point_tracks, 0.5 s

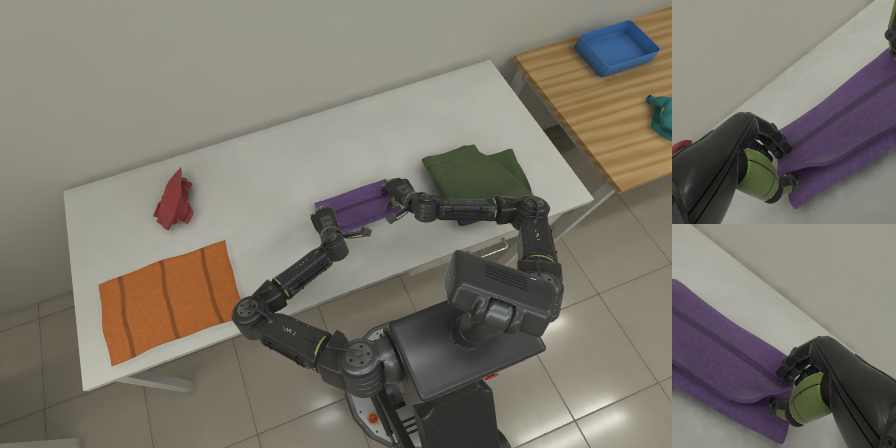R 178 -89 1398, -16 22 96, -41 -90 14, 27, tips 15 26 125, 21 68 125, 4 67 126, -13 68 122, -28 70 110. L -21 -5 1365, -1 16 99, 30 94 -15, 27, tips 15 -26 124, 21 -68 125, 4 -68 125, -13 -68 121, -27 -70 109. Base. Camera 2066, -2 -43 -90
0: (397.7, 186.3, 1.282)
1: (390.0, 203.2, 1.394)
2: (384.1, 191.0, 1.401)
3: (0.015, 0.026, 0.125)
4: (0.021, 0.068, 0.125)
5: (0.004, 0.067, 0.126)
6: (-0.013, 0.068, 0.122)
7: (-0.028, 0.070, 0.110)
10: (328.5, 214.9, 1.247)
11: (330.8, 228.1, 1.362)
12: (326.7, 214.9, 1.369)
13: (0.015, -0.026, 0.124)
14: (0.021, -0.068, 0.125)
15: (0.004, -0.068, 0.125)
16: (-0.013, -0.068, 0.121)
17: (-0.027, -0.070, 0.109)
base: (0.000, 0.000, 0.000)

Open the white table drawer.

0: (397.3, 184.1, 1.277)
1: (392.4, 206.3, 1.381)
2: (386.1, 194.8, 1.395)
10: (327.8, 212.7, 1.243)
11: (332.4, 231.3, 1.349)
12: (328.1, 218.6, 1.364)
